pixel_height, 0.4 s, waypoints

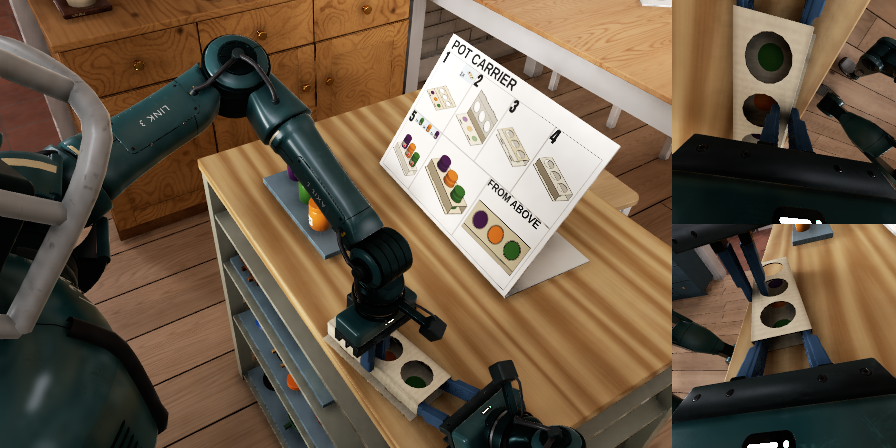R 141 754 460, -56 46 68, 77 0 64, 46. L 57 735 511, 0 100 -1, -76 -1 -65, 13. Camera 769, 0 68 74, 100 0 0

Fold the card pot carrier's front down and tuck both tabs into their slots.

R432402002496500498490 L372359027500499501492
